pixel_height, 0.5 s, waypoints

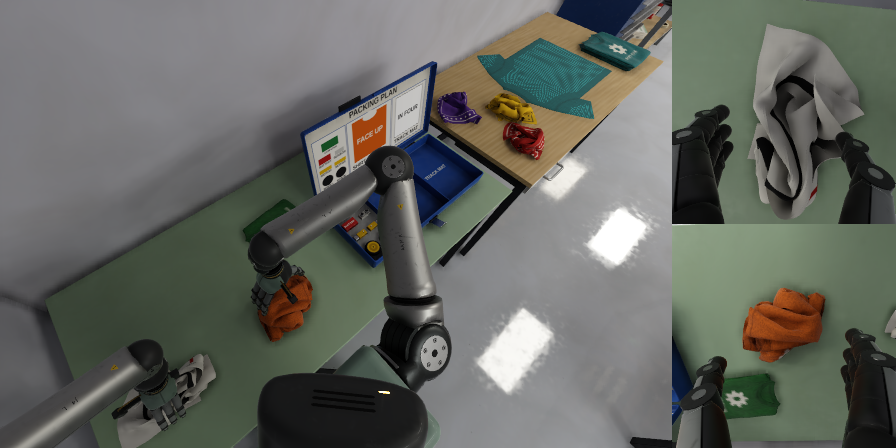R -136 842 295, 1 100 0, -74 1 -68, 126, tips 0 -75 145, 23 74 147, 0 74 147, -23 74 147. L -453 979 26, -24 95 -20, -65 -1 76, 118, tips 0 69 145, 23 -67 147, 0 -67 147, -23 -67 147. Base. Camera 1053, 2 85 52, 100 -3 0

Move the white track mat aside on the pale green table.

R280288211t500500501i500500500m500499500r500500500 L170397026500500500499t500501500i500500500m500500500r500500500 B500500500
